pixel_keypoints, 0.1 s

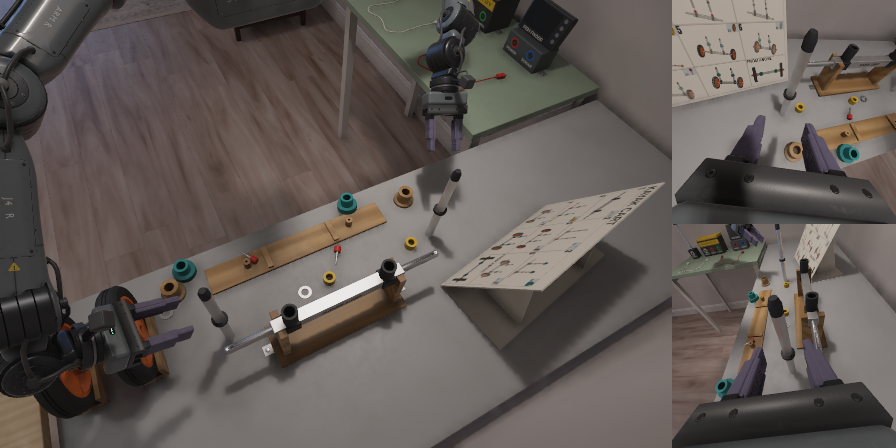R -274 164 680, 70 -12 71, 55 72 -43, 52. L 258 -187 944, 1 99 14, -99 3 -12, 52. Base. Camera 885, 4 -54 -84

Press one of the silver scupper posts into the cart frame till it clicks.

R265673500 L603331507589406492619406490
